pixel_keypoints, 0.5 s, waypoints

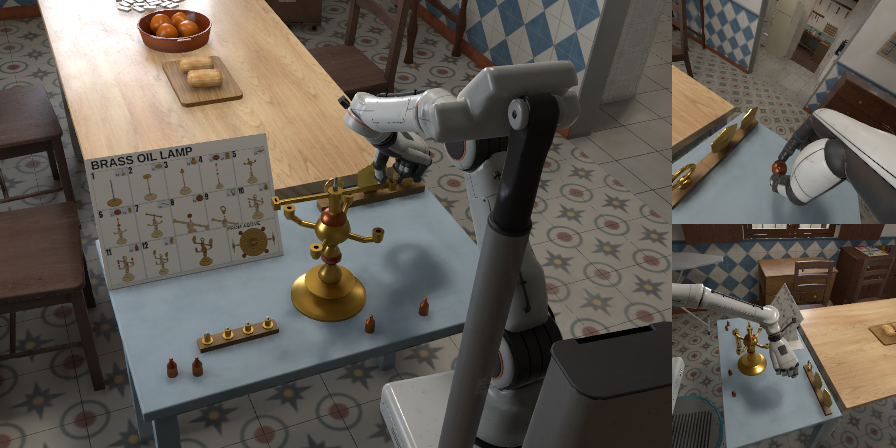R 138 -107 1858, -13 67 73, 86 -28 42, 12, tips 21 42 176, 22 88 178, 10 63 90, -14 59 80, -31 59 73. Camera 1975, 5 -79 -62

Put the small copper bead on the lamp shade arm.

R549349435536411439543407437t501513497i502488496m500502500r500501500l501500500
